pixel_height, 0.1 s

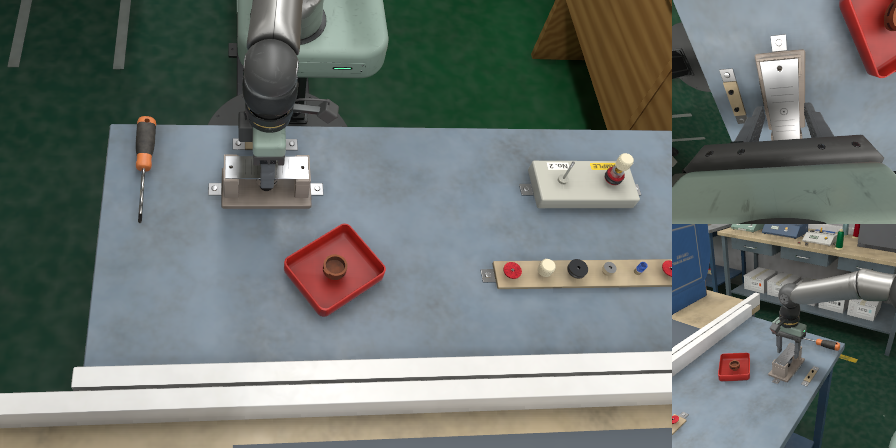R -9 993 716, 0 100 0, 7 0 -100, 57. Base. Camera 1067, 9 85 52, 99 -10 0

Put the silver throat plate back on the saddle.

R266163075500500500500 B500500500
